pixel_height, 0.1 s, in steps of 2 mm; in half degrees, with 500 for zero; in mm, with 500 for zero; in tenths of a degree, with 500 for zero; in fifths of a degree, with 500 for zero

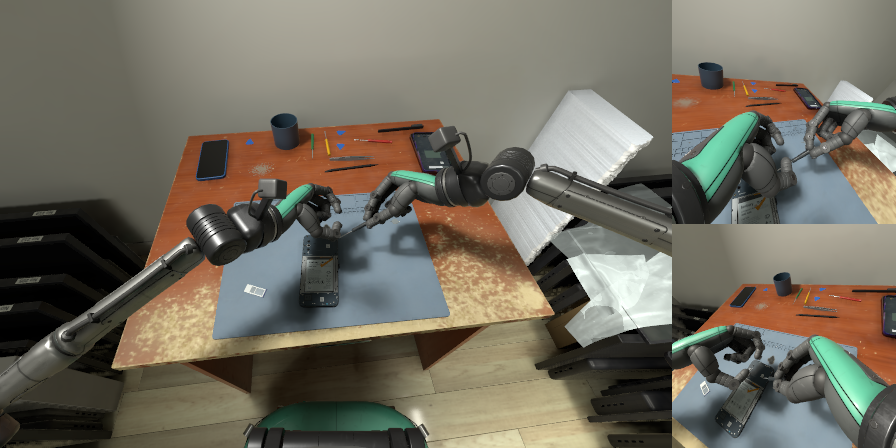R 63 396 314, -65 70 -29, -21 20 96, 0, tips 16 36 125, 21 47 122, 4 52 123, -9 33 67, -19 34 62. L 10 400 311, 80 60 0, 0 0 -100, 11, tips 17 -29 106, 18 -65 108, 7 -44 74, -10 -40 66, -21 -39 60. Base. Head 0 44. Camera 1258, 0 80 60, 100 0 0

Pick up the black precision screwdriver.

R370217431t499505499i500499499m500498500r500499501l501500500 L332219430500500500501t500501500i500500500m500500500r500500500l500500500 B500500500 E500500
